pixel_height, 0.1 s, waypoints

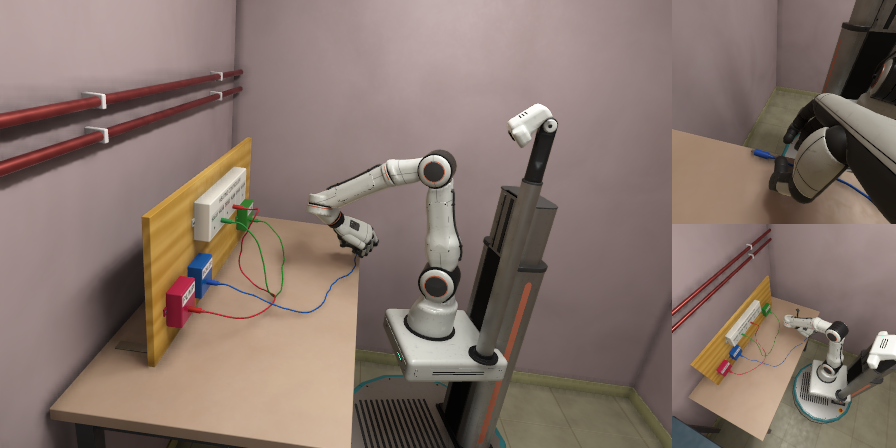R 166 720 1598, 10 86 50, 99 -3 -13, 14, tips 25 42 154, 25 91 156, 9 62 106, -14 57 94, -30 56 84. Base. Camera 757, 4 37 93, 99 -12 0

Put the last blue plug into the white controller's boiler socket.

R356248031500500500499t500500500i500500500m500500500r500501498l500500500 B500500500
